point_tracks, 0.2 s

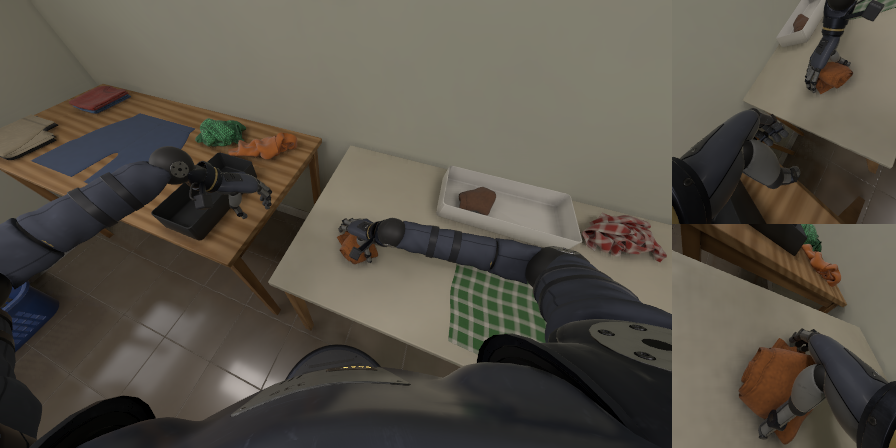R 65 71 755, 0 57 82, -59 -66 46, 96, tips 15 -24 116, 21 120 114, 4 121 115, -12 119 114, -28 116 93. L -227 -41 628, 0 58 82, -82 47 -33, 50, tips 15 -14 125, 21 -79 125, 4 -79 125, -13 -80 122, -27 -82 109. Base. Head -8 55. Camera 1466, 0 -57 -82
0: (357.2, 223.9, 0.656)
1: (365.4, 256.7, 0.728)
2: (343.7, 232.4, 0.781)
3: (0.015, -0.024, 0.116)
4: (0.021, 0.120, 0.114)
5: (0.004, 0.121, 0.115)
6: (-0.012, 0.119, 0.114)
7: (-0.028, 0.116, 0.093)
10: (239.0, 176.4, 0.530)
11: (242.1, 214.1, 0.616)
12: (265.6, 203.0, 0.639)
13: (0.015, -0.014, 0.125)
14: (0.021, -0.079, 0.125)
15: (0.004, -0.079, 0.125)
16: (-0.013, -0.080, 0.122)
17: (-0.027, -0.082, 0.109)
base: (0.000, 0.000, 0.000)
head: (-0.139, 0.960)

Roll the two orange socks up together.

0: (357.3, 223.1, 0.653)
1: (365.6, 256.1, 0.725)
2: (343.7, 231.8, 0.778)
3: (0.015, -0.021, 0.118)
4: (0.021, 0.115, 0.118)
5: (0.004, 0.117, 0.119)
6: (-0.012, 0.114, 0.117)
7: (-0.028, 0.112, 0.097)
10: (239.0, 176.4, 0.530)
11: (242.2, 214.1, 0.617)
12: (265.6, 202.9, 0.639)
14: (0.021, -0.080, 0.125)
15: (0.004, -0.080, 0.125)
